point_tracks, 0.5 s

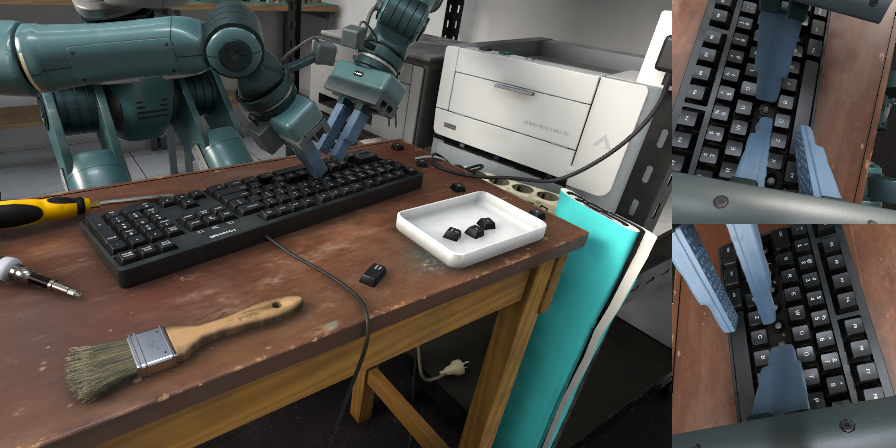R -28 -79 660, 39 56 73, 65 40 -65, 0. L -5 -111 695, -48 87 7, -64 -41 65, 22. Base. Camera 289, 7 -87 -49
0: (272.9, 101.4, 0.572)
1: (310.6, 163.7, 0.666)
2: (319.6, 168.4, 0.653)
10: (371.5, 72.9, 0.686)
11: (322.3, 142.4, 0.708)
12: (340.8, 151.1, 0.681)
base: (0.000, 0.000, 0.000)

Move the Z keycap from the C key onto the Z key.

0: (273.5, 112.3, 0.579)
1: (309.4, 173.3, 0.673)
2: (318.2, 178.2, 0.660)
10: (370.8, 85.0, 0.694)
11: (322.3, 153.5, 0.715)
12: (340.7, 162.5, 0.688)
